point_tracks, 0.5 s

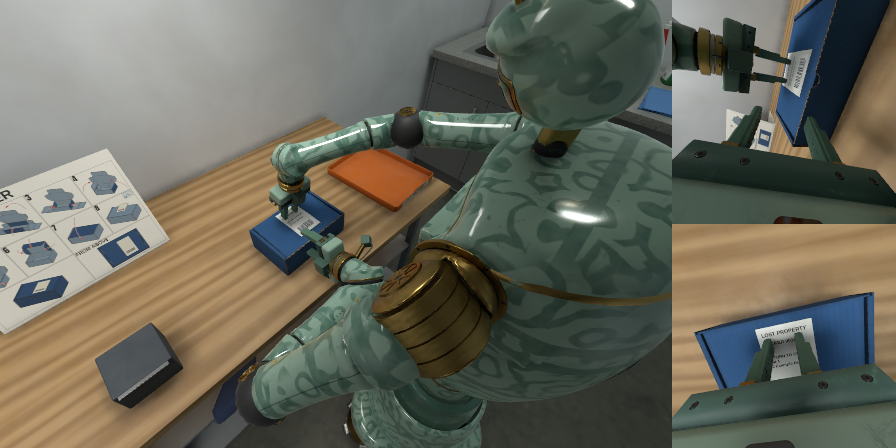R -139 -37 917, -15 57 81, 67 -54 50, 30. L -70 50 805, -66 -36 66, 17 79 59, 60. Base. Camera 1551, 1 -67 -74
0: (289.6, 183.4, 0.820)
1: (282.2, 215.0, 0.904)
2: (294.7, 206.2, 0.930)
10: (338.7, 262.3, 0.725)
11: (311.5, 253.1, 0.829)
12: (304.7, 230.2, 0.781)
base: (0.000, 0.000, 0.000)

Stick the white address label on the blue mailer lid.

0: (300.4, 190.7, 0.803)
1: (291.7, 222.2, 0.887)
2: (304.2, 213.1, 0.913)
10: (300.4, 294.4, 0.648)
11: (275.5, 279.8, 0.751)
12: (265.5, 256.1, 0.703)
